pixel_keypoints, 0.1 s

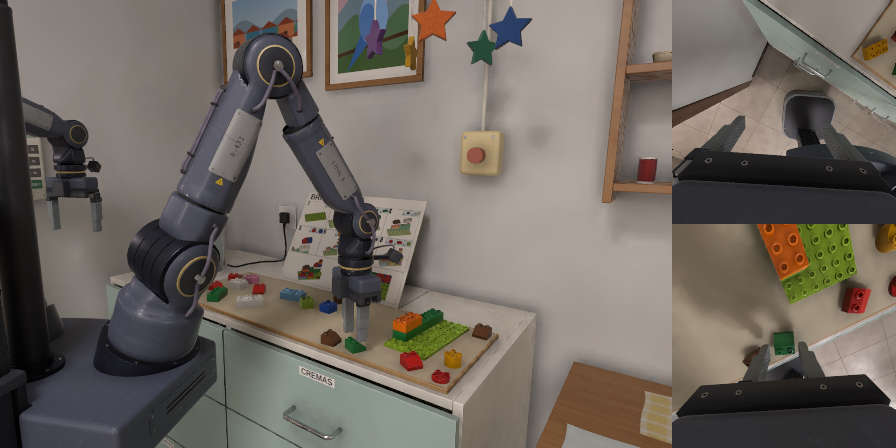R 38 211 857, 0 99 17, 48 15 -87, 40. L -647 5 1077, -1 99 17, 98 4 -21, 110. Base. Camera 400, 0 -99 -17

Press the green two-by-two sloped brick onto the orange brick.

R519583503511661503526678502 L237429500
